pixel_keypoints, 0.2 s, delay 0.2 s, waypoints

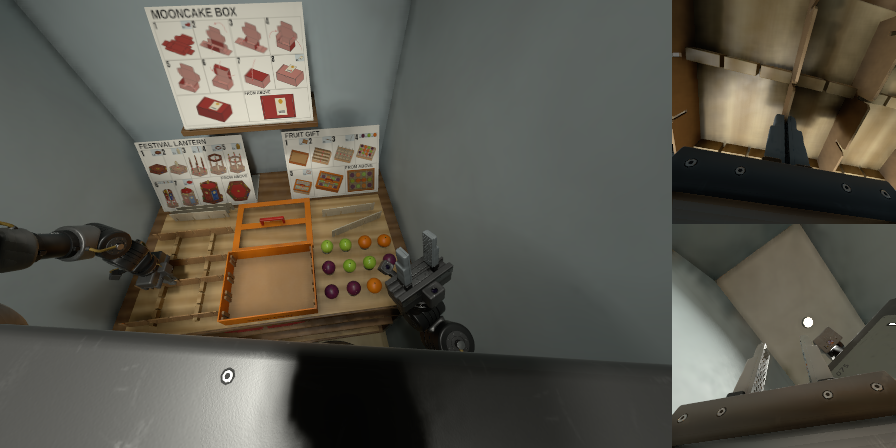R 121 36 339, -29 -68 -67, -84 51 -16, 40. L -580 201 793, 0 56 83, -13 -82 55, 2. Base. Camera 829, 0 -56 -83

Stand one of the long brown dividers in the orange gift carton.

R582593500 L301552435328572440327577447 B500500500
